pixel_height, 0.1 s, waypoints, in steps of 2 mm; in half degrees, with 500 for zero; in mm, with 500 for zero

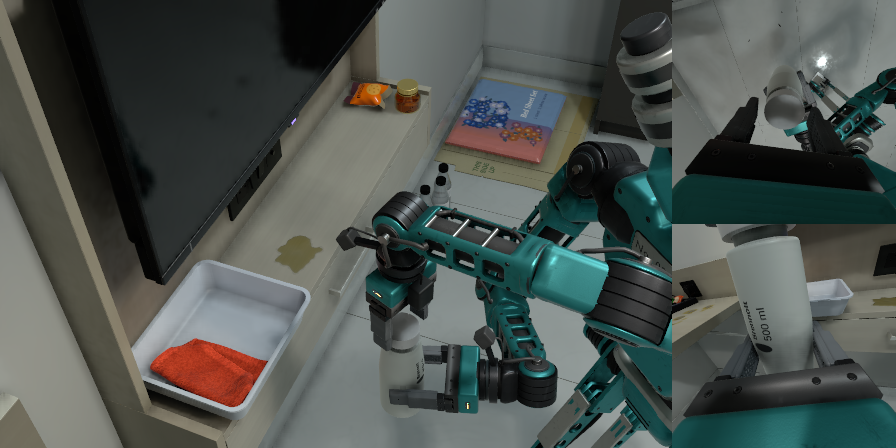R 44 1059 758, -98 8 16, 16 -1 99, 70. L 46 931 756, 0 100 0, 71 0 70, 69. Camera 1946, -4 69 72, 100 5 0

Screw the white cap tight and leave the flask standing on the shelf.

R399374444500500500484 L400327503499500499500
